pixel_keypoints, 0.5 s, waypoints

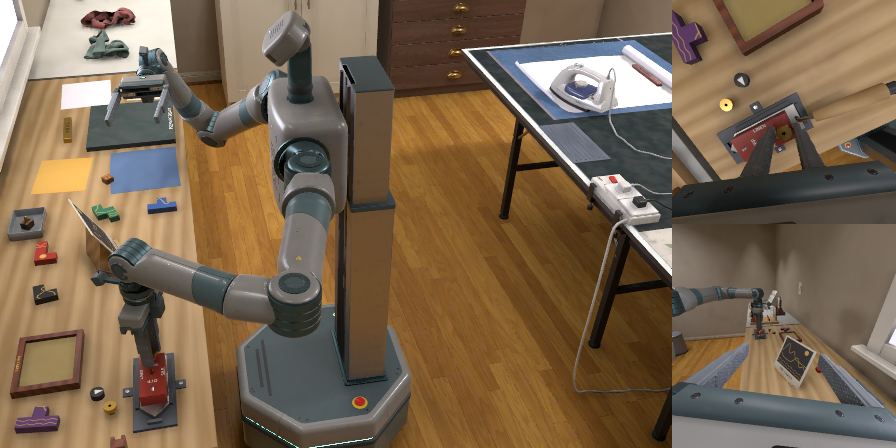R -556 -287 1996, -5 75 -66, -99 4 12, 128. L -399 280 1574, 0 81 59, 12 -58 80, 35. Base. Camera 2016, 1 -81 -58

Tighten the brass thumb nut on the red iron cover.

R307301500 L307631500305686491325696508 B500500500
